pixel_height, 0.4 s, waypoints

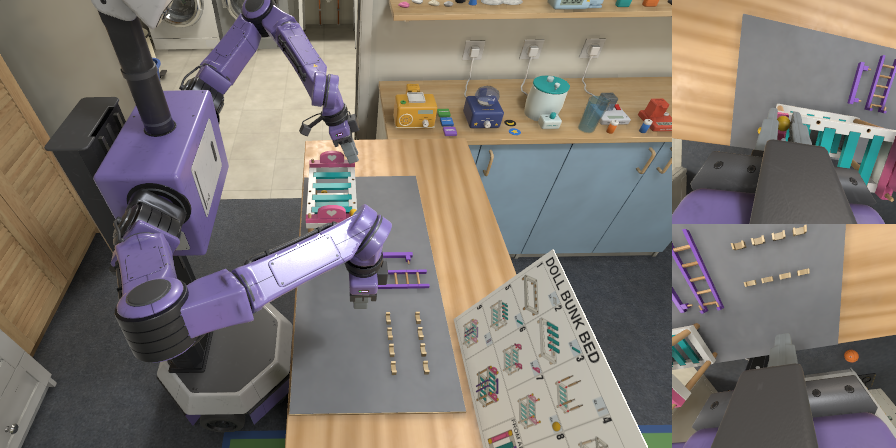R 42 735 482, 0 100 0, 1 0 -100, 0. L 37 727 954, 34 94 0, 1 0 -100, 20. Base. Camera 926, -1 72 69, 100 1 0

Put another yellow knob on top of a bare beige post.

R360301190 L352156193500500500480 B500500500
